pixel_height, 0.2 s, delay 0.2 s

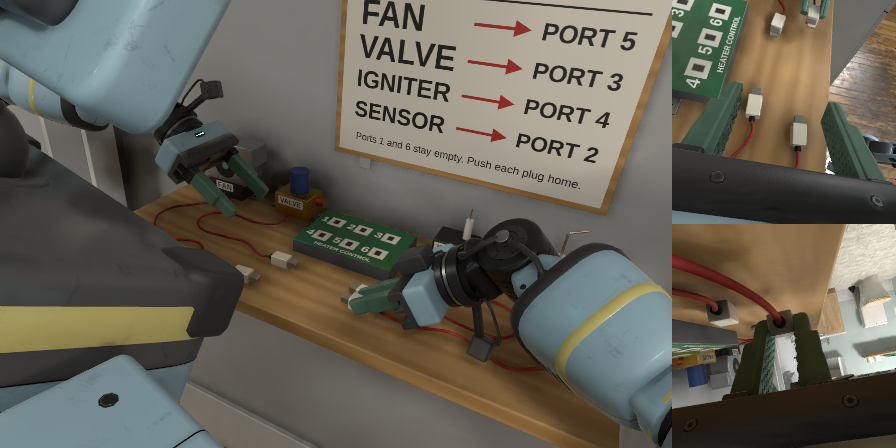R 58 394 503, -72 58 39, -48 -2 -88, 17. L -116 320 632, 73 57 -38, -47 0 -88, 64. Base. Camera 433, 2 49 87, 100 -5 0

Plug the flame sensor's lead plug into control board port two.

R366259086439550523483 L243197113 B500500500
